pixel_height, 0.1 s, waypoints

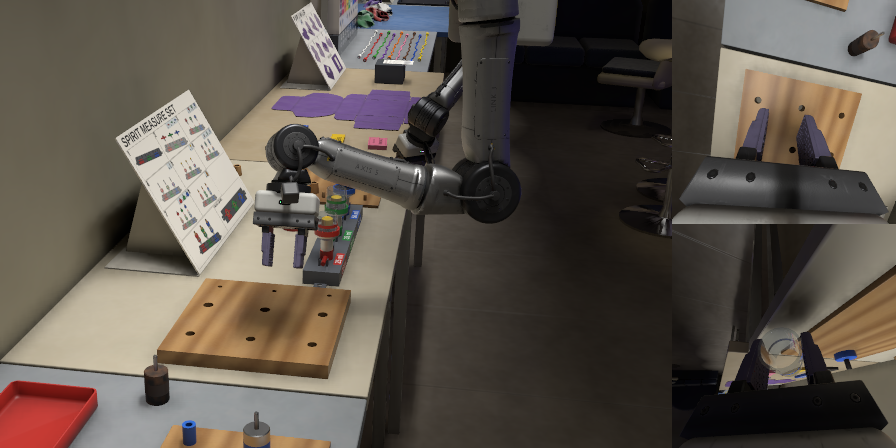R 191 653 2073, -22 88 41, -88 0 -48, 40. L -71 541 1238, -5 90 -43, -99 0 12, 37. Base. Camera 701, 1 36 93, 100 -2 0

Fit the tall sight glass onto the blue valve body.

R399157086480500489490 L282259160 B500500500
